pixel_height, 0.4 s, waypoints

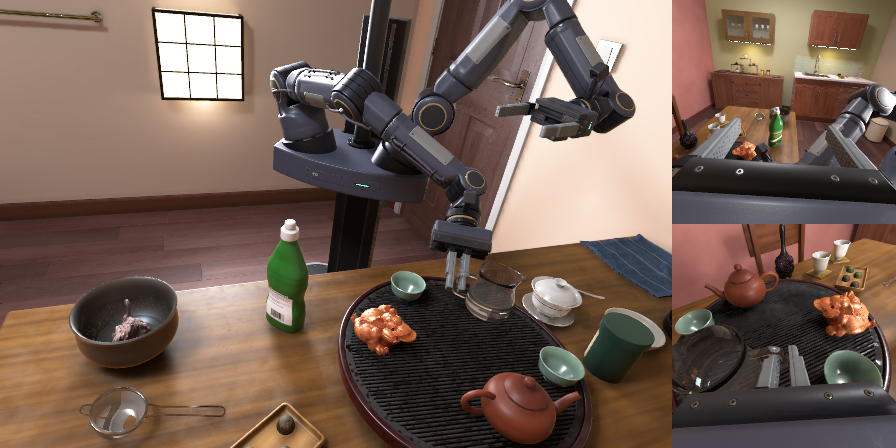R 278 476 609, -18 52 -84, -98 0 21, 11. L 379 198 771, -93 7 -35, -35 1 94, 110. Camera 585, 5 51 86, 99 -10 0

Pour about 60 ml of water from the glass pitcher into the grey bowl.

R453291092499500499489 L523120387500500500500
